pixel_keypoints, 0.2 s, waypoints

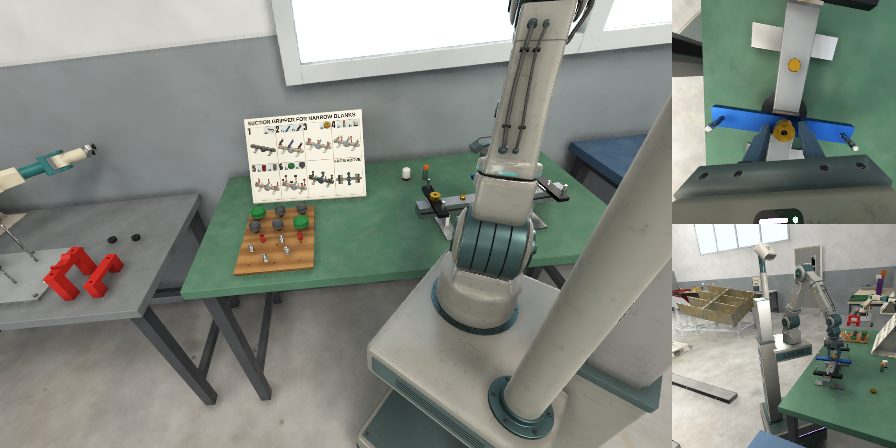R 458 -108 910, 10 77 63, -33 -58 75, 40. Base. Camera 1451, -9 -77 -63

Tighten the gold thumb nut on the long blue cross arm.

R665387500663451500648436500 B500500500
